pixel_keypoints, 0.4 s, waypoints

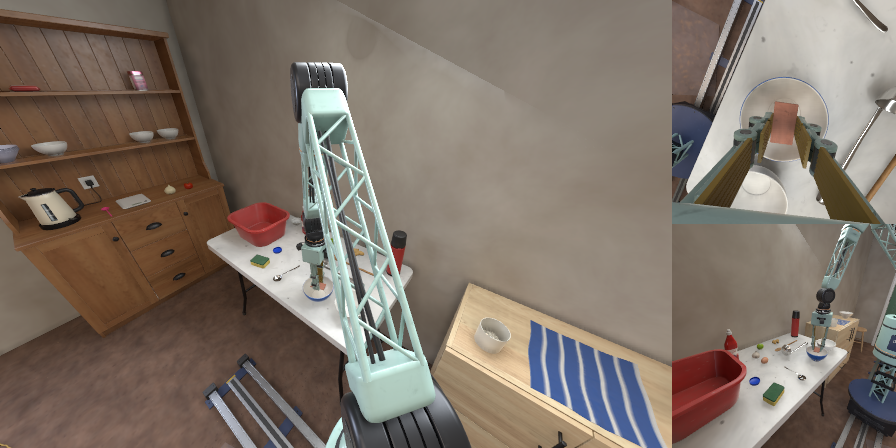R -86 276 1067, 0 85 52, 31 -50 81, 37. Base. Camera 1633, 0 -85 -53

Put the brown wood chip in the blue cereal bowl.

R481568525480600530483591518 B500500500
